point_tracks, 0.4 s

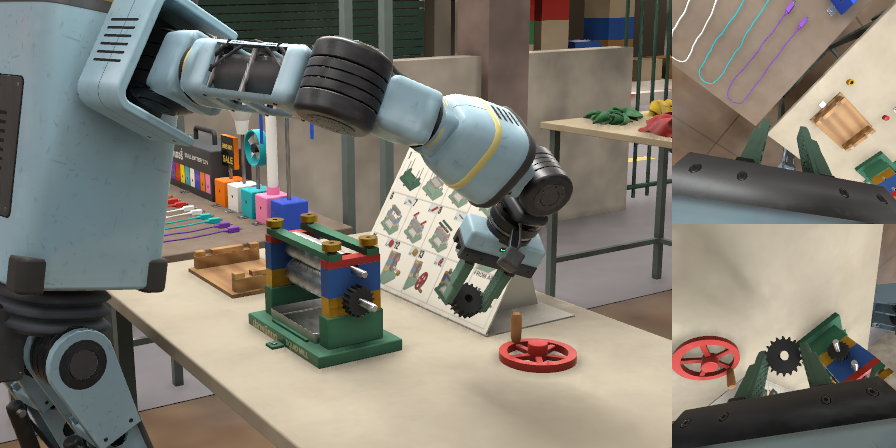R 186 103 1388, -37 76 53, -93 -26 -26, 43. L -371 -247 2082, 2 97 22, 86 10 -51, 38. Base. Camera 544, -2 -97 -23
0: (506.1, 231.5, 1.324)
1: (486.8, 301.6, 1.396)
2: (447.2, 290.8, 1.380)
10: (156.0, 48.6, 2.055)
11: (170.0, 106.6, 2.067)
12: (149.1, 105.6, 2.097)
base: (0.000, 0.000, 0.000)

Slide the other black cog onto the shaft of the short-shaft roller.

0: (472.9, 241.0, 1.325)
1: (438.3, 290.6, 1.416)
2: (407.7, 280.4, 1.396)
10: (155.9, 48.5, 2.055)
11: (169.9, 106.5, 2.067)
12: (149.0, 105.5, 2.097)
